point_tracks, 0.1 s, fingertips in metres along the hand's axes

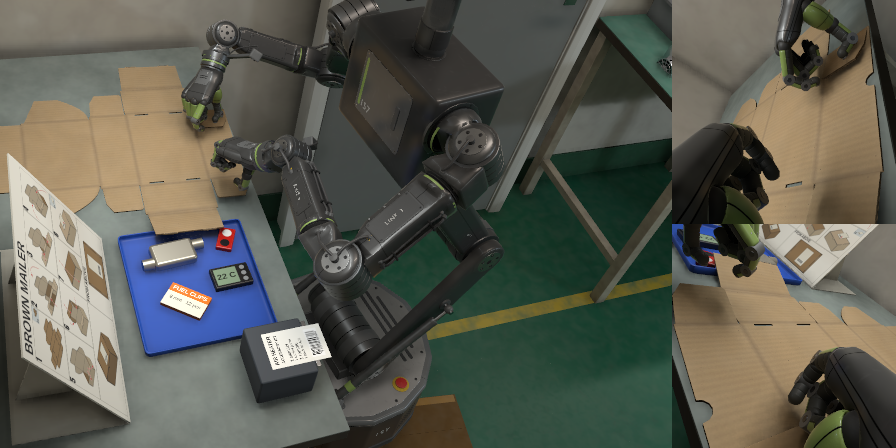R -304 -228 1897, -3 86 52, -42 46 -79, 26, tips 17 19 106, 16 75 108, 6 44 74, -10 40 66, -22 39 60. L -241 -108 1749, -49 58 65, 64 75 -19, 26, tips 16 -18 107, 16 -76 108, 6 -43 74, -10 -40 66, -21 -39 60. Base. Camera 2112, 19 -65 -73
0: (204.5, 79.3, 1.835)
1: (212.4, 123.7, 1.915)
2: (201.9, 130.7, 1.879)
3 thumb: (0.017, 0.019, 0.106)
4 index: (0.016, 0.075, 0.108)
5 middle: (0.006, 0.044, 0.074)
6 ring: (-0.010, 0.040, 0.066)
7 little: (-0.022, 0.039, 0.060)
10: (247.8, 138.1, 1.670)
11: (231.7, 181.4, 1.744)
12: (218.7, 165.9, 1.753)
13 thumb: (0.016, -0.018, 0.107)
14 index: (0.016, -0.076, 0.108)
15 middle: (0.006, -0.043, 0.074)
16 ring: (-0.010, -0.040, 0.066)
17 little: (-0.021, -0.039, 0.060)
base: (0.000, 0.000, 0.000)

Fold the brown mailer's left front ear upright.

0: (204.7, 80.4, 1.837)
1: (212.4, 124.9, 1.916)
2: (201.8, 131.9, 1.879)
3 thumb: (0.016, 0.018, 0.107)
6 ring: (-0.010, 0.041, 0.066)
7 little: (-0.021, 0.039, 0.060)
10: (251.4, 150.4, 1.670)
11: (233.7, 192.1, 1.745)
12: (220.5, 176.1, 1.752)
13 thumb: (0.016, -0.018, 0.106)
15 middle: (0.006, -0.043, 0.075)
17 little: (-0.021, -0.039, 0.059)
